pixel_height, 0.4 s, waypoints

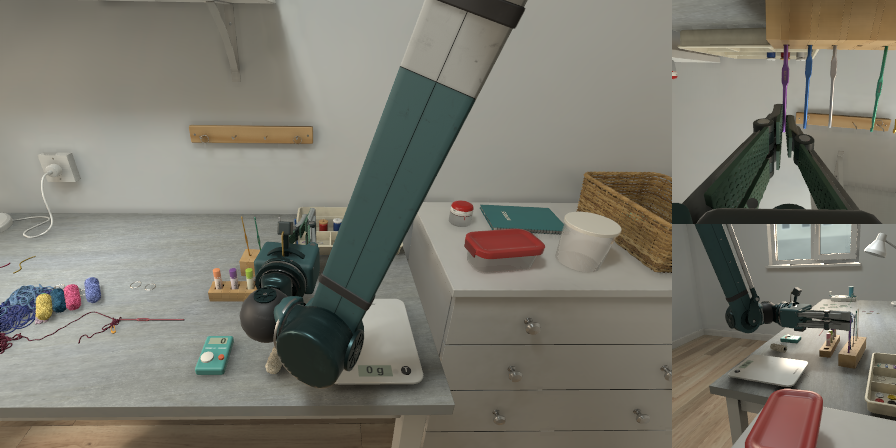R -59 406 741, 14 0 99, -99 0 14, 5. Camera 560, 1 48 88, 100 -1 0

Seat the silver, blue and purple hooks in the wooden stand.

R307226143500500500495
